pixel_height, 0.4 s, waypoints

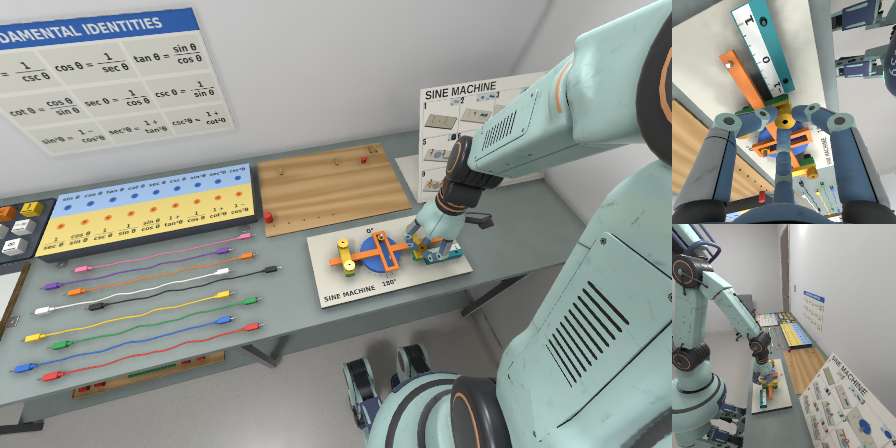R 203 559 302, -9 99 -7, -60 -11 -80, 19, tips 0 -17 146, 16 9 146, -15 8 146. Base. Camera 635, 0 84 55, 100 0 0

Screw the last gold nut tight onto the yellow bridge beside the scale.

R422246074500501500486t500507497i492496496m510495495 B500500500
